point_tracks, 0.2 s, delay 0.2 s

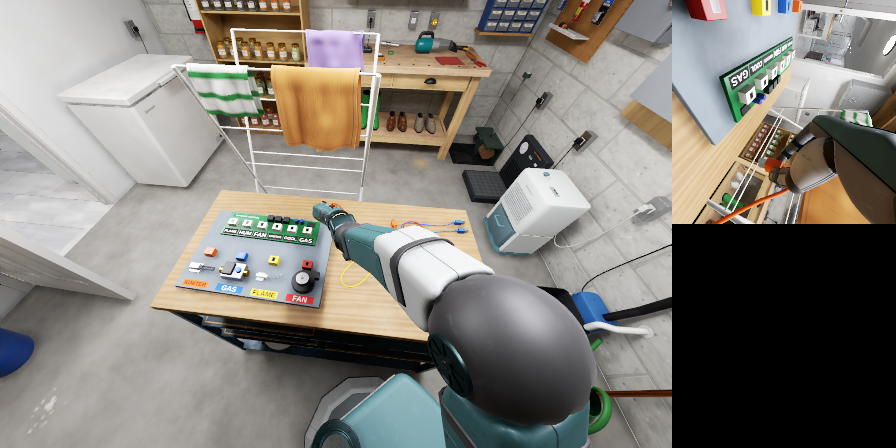R -8 -53 729, 32 -32 89, -93 -29 23, 1, tips 15 36 124, 16 59 126, 7 45 64. Base. Head 58 52. Camera 683, 0 -61 -79
0: (318.3, 217.6, 0.621)
1: (335.5, 207.6, 0.726)
2: (329.4, 205.8, 0.731)
3: (0.015, 0.036, 0.124)
4: (0.016, 0.059, 0.126)
5: (0.007, 0.045, 0.064)
base: (0.000, 0.000, 0.000)
head: (1.013, 0.908)

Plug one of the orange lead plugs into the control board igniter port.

0: (318.9, 217.7, 0.620)
1: (335.9, 207.6, 0.725)
2: (330.2, 205.9, 0.730)
3: (0.016, 0.043, 0.122)
4: (0.017, 0.052, 0.123)
base: (0.000, 0.000, 0.052)
head: (1.010, 0.907)
